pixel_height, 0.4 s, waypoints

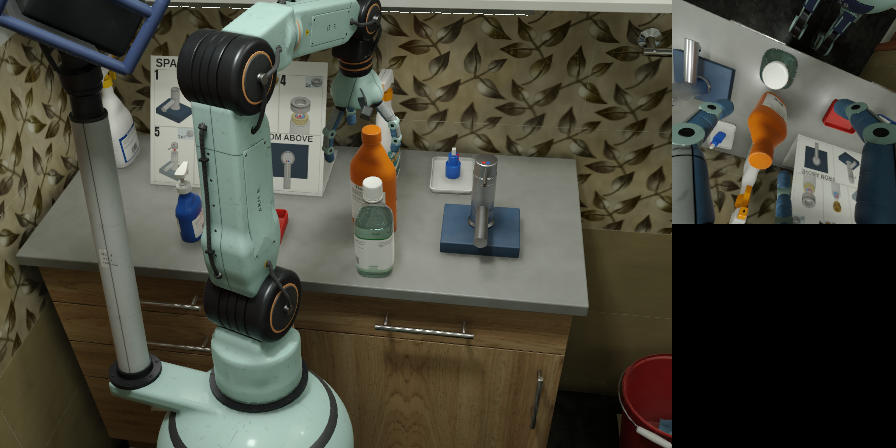R -4 793 1200, 0 100 3, -94 -1 34, 123, tips 0 -70 147, 60 35 147, -60 35 147. Camera 1069, -4 64 77, 100 6 0

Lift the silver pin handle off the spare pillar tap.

R405132282506513499471t500510500i483491500m517491500
